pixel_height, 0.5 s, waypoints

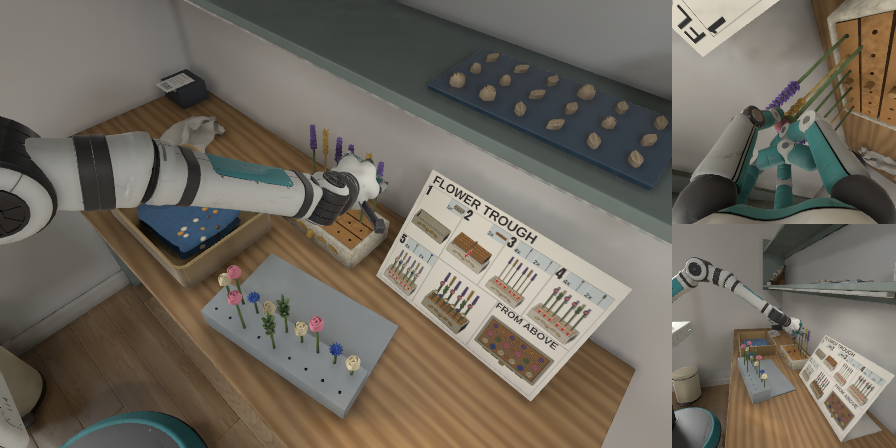R 82 589 648, 38 50 78, -89 -3 45, 25, tips 0 -13 148, -11 3 116, 14 20 147, -13 19 146, 21 7 90. Base. Camera 847, 1 76 65, 100 -2 0

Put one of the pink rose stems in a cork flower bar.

R367177252500500500485t500505497i498501496m498497498r502496498l499500503 B500500500
